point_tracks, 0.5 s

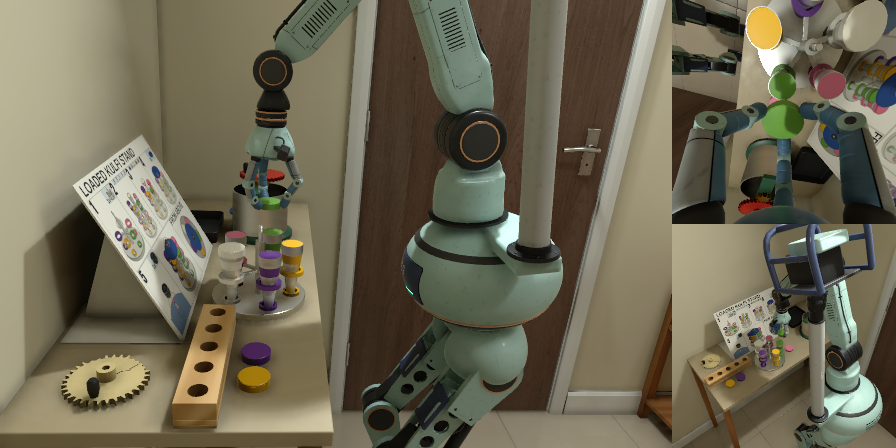R -135 -48 1065, -7 94 32, -99 -11 11, 42, tips 0 -30 146, 25 14 146, -25 15 146. Base. Camera 1292, 7 -94 -33
0: (269.5, 139.6, 1.026)
1: (282.8, 200.7, 1.061)
2: (252.5, 197.4, 1.068)
3: (0.000, -0.030, 0.146)
4: (0.025, 0.014, 0.146)
5: (-0.025, 0.015, 0.146)
base: (0.000, 0.000, 0.000)

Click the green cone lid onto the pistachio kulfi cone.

0: (272.9, 150.7, 1.014)
1: (282.2, 211.7, 1.050)
2: (259.5, 209.1, 1.055)
3: (0.000, -0.002, 0.132)
4: (-0.007, -0.005, 0.126)
5: (0.008, -0.006, 0.124)
